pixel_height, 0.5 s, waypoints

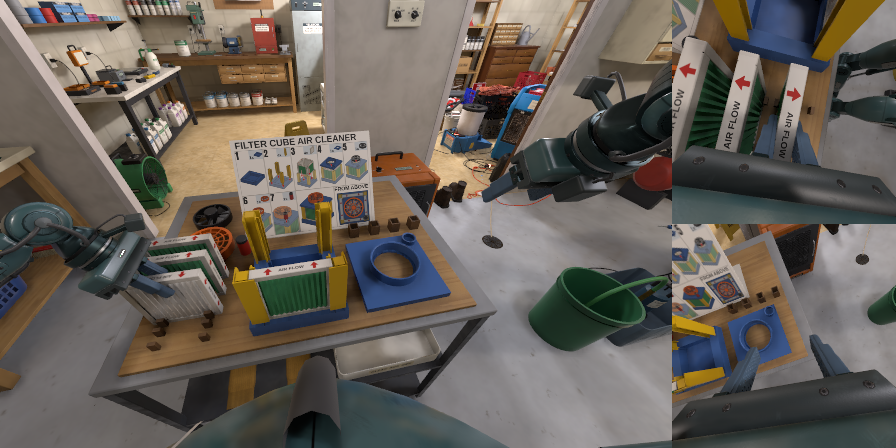R 292 220 328, -3 84 55, 100 -1 6, 70. L -342 415 281, 46 88 9, 19 0 -98, 20. Base. Head -4 41. Camera 549, 0 66 75, 100 0 0

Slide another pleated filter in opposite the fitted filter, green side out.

R512193328 L157260207500500500498 B500500500
